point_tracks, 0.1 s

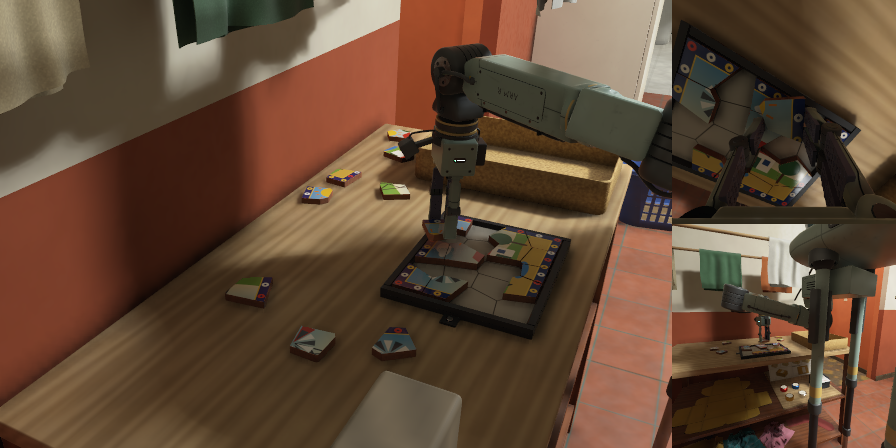R 179 -8 1074, -1 88 47, -6 -47 88, 48. Base. Camera 560, 0 -88 -47
0: (452.7, 149.1, 1.018)
1: (449.9, 228.3, 1.045)
2: (441.4, 208.8, 1.104)
base: (0.000, 0.000, 0.000)

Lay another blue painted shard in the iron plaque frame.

0: (482.8, 143.0, 1.047)
1: (473.0, 218.9, 1.077)
2: (476.8, 202.6, 1.130)
